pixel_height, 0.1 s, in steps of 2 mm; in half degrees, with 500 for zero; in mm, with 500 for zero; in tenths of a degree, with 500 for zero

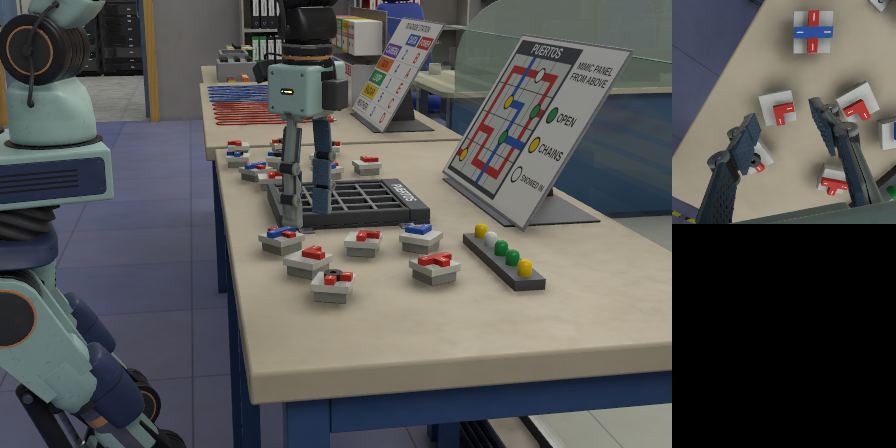R -38 276 1068, -1 100 1, 48 -1 88, 62. Base. Camera 1217, 0 27 96, 100 0 0

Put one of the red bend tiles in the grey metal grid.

R309219461499507499500 B500500500
